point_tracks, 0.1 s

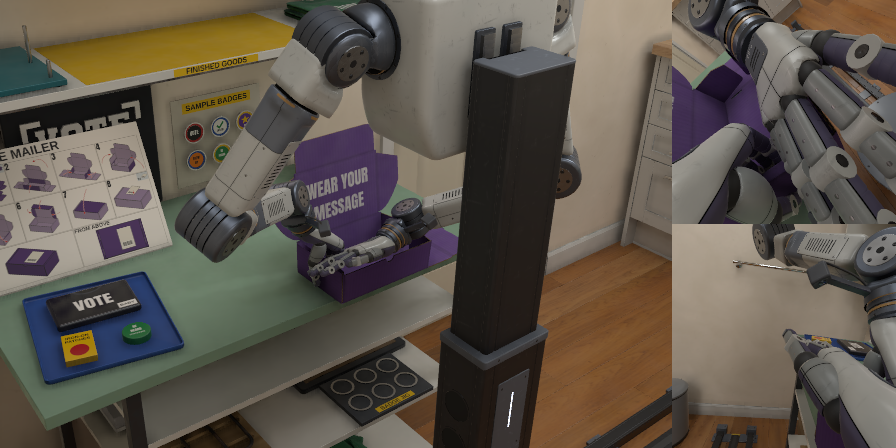R 46 142 1645, -18 95 -26, -85 -28 -44, 28, tips 56 104 74, 26 141 101, 5 153 102, -18 145 97, -39 121 88. L -28 117 1740, -11 91 39, -78 16 -61, 18, tips 15 -31 124, 21 -64 126, 4 -63 126, -13 -63 122, -28 -65 109. Base. Camera 1766, 0 -88 -47
0: (367.5, 236.8, 1.676)
1: (367.4, 296.2, 1.655)
2: (347.5, 290.4, 1.634)
3: (0.056, 0.104, 0.074)
4: (0.026, 0.141, 0.101)
5: (0.005, 0.153, 0.102)
6: (-0.018, 0.145, 0.097)
7: (-0.039, 0.121, 0.088)
10: (328.2, 226.6, 1.693)
11: (315.1, 279.4, 1.729)
12: (328.9, 275.8, 1.752)
13: (0.015, -0.031, 0.124)
14: (0.021, -0.064, 0.126)
15: (0.004, -0.063, 0.126)
16: (-0.013, -0.063, 0.122)
17: (-0.028, -0.065, 0.109)
base: (0.000, 0.000, 0.000)

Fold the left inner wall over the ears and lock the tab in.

0: (367.4, 245.1, 1.688)
1: (371.5, 303.6, 1.659)
2: (350.8, 298.7, 1.640)
3: (0.057, 0.104, 0.074)
4: (0.026, 0.142, 0.099)
5: (0.005, 0.152, 0.102)
7: (-0.048, 0.114, 0.091)
10: (327.2, 227.4, 1.696)
11: (314.9, 280.1, 1.732)
12: (327.3, 276.8, 1.753)
13: (0.015, -0.035, 0.124)
14: (0.021, -0.062, 0.126)
15: (0.004, -0.064, 0.126)
16: (-0.013, -0.061, 0.122)
17: (-0.028, -0.060, 0.109)
